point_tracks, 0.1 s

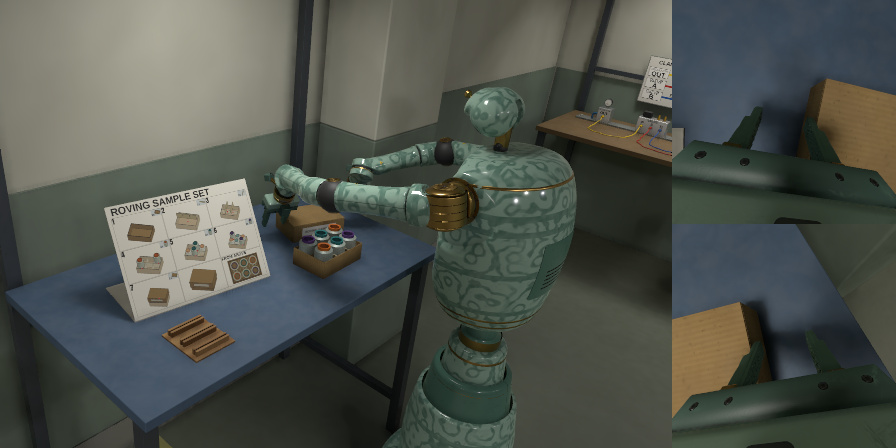R 28 -49 2122, -29 63 72, 86 -15 48, 59. L -209 -10 1986, -31 64 71, 85 -14 50, 59. Base. Camera 937, 9 -89 -44
0: (353.4, 186.9, 2.036)
1: (333.4, 210.9, 2.103)
2: (352.2, 207.9, 2.141)
10: (281.7, 196.3, 1.901)
11: (283.4, 218.6, 2.005)
12: (262.2, 221.8, 1.966)
base: (0.000, 0.000, 0.000)

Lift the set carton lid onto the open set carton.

0: (353.7, 178.8, 2.020)
1: (332.9, 203.4, 2.086)
2: (352.6, 200.4, 2.126)
10: (283.5, 187.6, 1.891)
11: (285.9, 210.3, 1.997)
12: (263.7, 213.6, 1.956)
